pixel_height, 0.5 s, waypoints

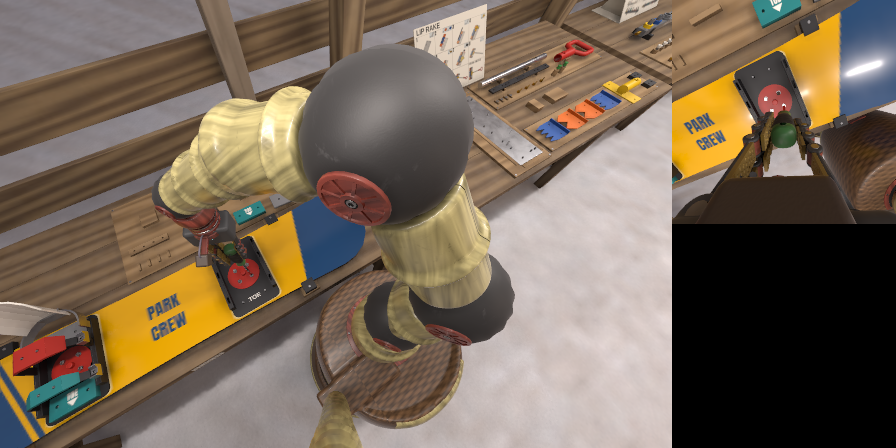R -268 663 269, 1 100 1, 98 -1 17, 31. Base. Camera 865, 0 88 48, 100 0 0

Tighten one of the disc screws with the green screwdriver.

R234254198500601501491 B500499500
